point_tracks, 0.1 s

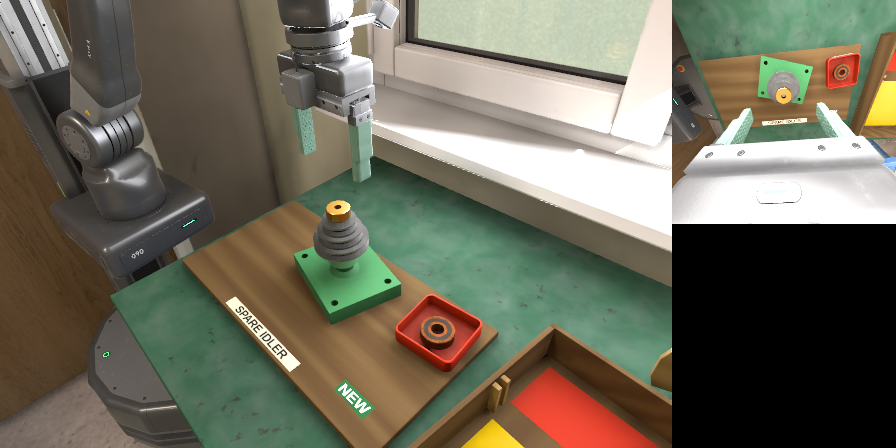R -4 -84 536, 9 79 60, 65 41 -64, 92. Camera 482, -9 -79 -60
0: (320.7, 55.0, 0.464)
1: (304.1, 141.6, 0.572)
2: (363.2, 170.3, 0.500)

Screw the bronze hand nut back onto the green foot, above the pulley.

0: (319.4, 44.8, 0.457)
1: (298.6, 132.4, 0.571)
2: (367.7, 165.0, 0.488)
